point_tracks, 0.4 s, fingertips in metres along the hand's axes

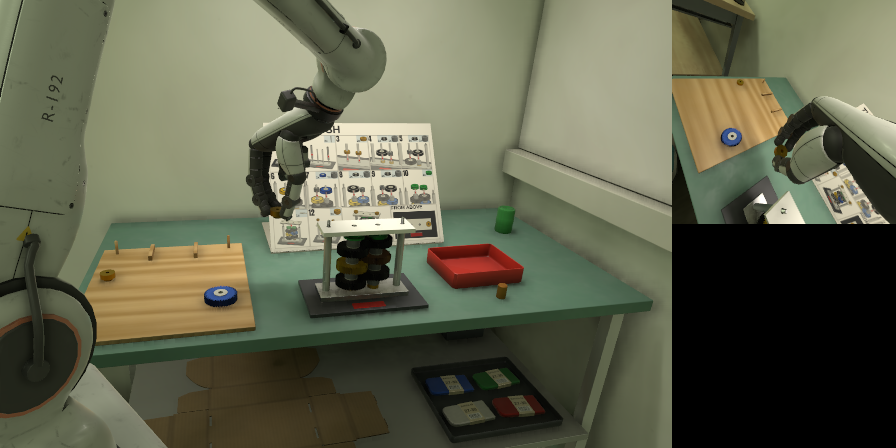R -102 -30 866, -4 93 35, -74 -26 61, 17, tips 21 48 176, 34 87 178, 8 87 176, -15 61 79, -31 59 72. Base. Camera 459, 5 -93 -36
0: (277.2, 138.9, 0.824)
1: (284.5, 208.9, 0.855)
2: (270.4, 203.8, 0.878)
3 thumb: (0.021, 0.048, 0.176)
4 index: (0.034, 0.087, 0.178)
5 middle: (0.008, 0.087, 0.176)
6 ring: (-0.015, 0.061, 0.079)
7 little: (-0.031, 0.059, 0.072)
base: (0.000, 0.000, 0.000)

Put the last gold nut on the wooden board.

0: (228.4, 164.6, 0.859)
1: (234.2, 229.9, 0.895)
2: (227.5, 226.3, 0.910)
3 thumb: (0.021, 0.063, 0.171)
4 index: (0.032, 0.079, 0.175)
5 middle: (0.008, 0.079, 0.173)
7 little: (-0.030, 0.059, 0.072)
